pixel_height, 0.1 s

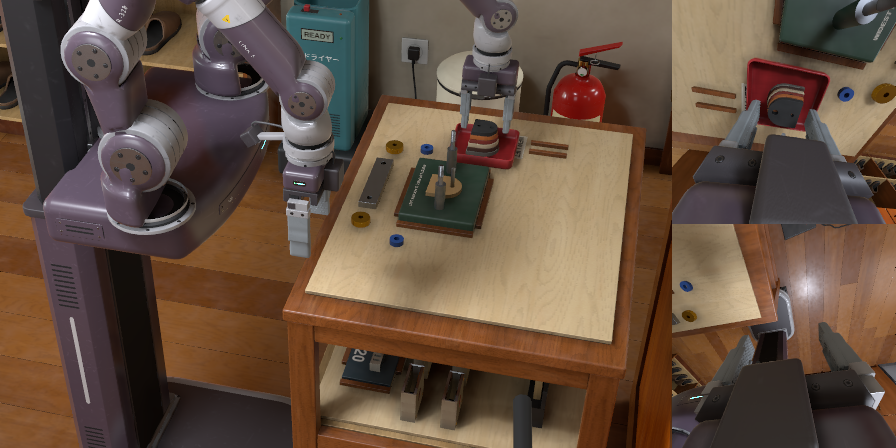R -45 968 1285, -1 100 0, -25 0 -97, 94. L 267 1090 1765, -1 100 -1, -97 -1 25, 66. Base. Camera 1162, -1 60 80, 100 1 0

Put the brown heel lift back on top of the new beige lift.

R309226194 L484131049500500500500 B500500500
